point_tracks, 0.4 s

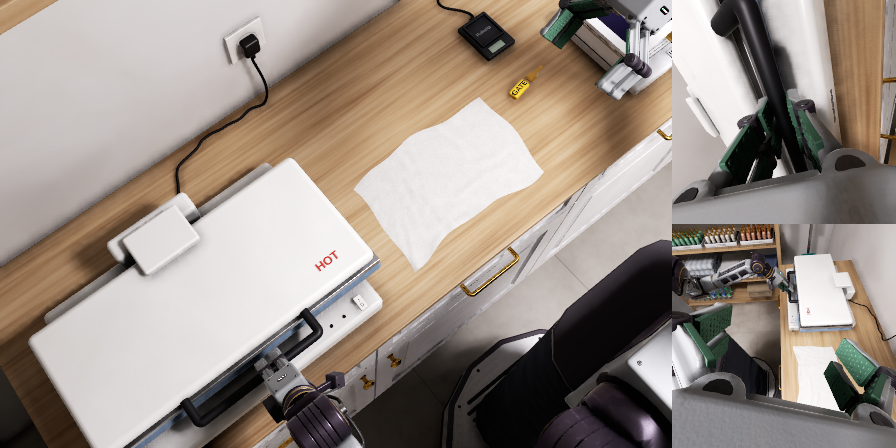R 325 -213 971, -59 70 41, -40 -69 60, 112. L -110 253 1268, -37 -20 91, 49 79 37, 17. Camera 1377, -4 -38 -93
0: (643.7, -8.6, 0.922)
1: (606.4, 93.6, 0.931)
2: (547.5, 38.9, 1.010)
10: (294.5, 395.4, 1.159)
11: (278.3, 374.3, 1.275)
12: (267.3, 359.1, 1.261)

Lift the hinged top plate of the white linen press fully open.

0: (644.6, -8.7, 0.921)
1: (607.3, 93.6, 0.930)
2: (548.2, 38.6, 1.009)
10: (288.5, 385.5, 1.092)
11: (271.1, 363.8, 1.207)
12: (260.5, 349.1, 1.194)
